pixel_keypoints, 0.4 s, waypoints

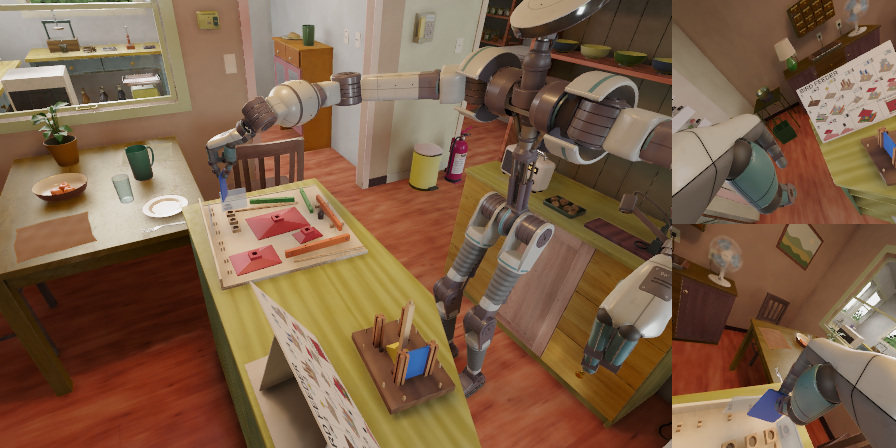R -379 -170 1286, -15 80 58, -96 -25 9, 0, tips 22 50 153, 25 68 154, 9 55 79. L 394 194 574, -3 82 56, 77 -34 54, 15, tips 21 -33 153, 23 -83 155, 8 -54 93. Base. Camera 822, 2 -83 -56

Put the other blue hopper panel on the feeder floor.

R403385451407438453401437449t501511496i501489496m500500500 L799606501766685498758701502t500500500i500501500m500500500 B500501500
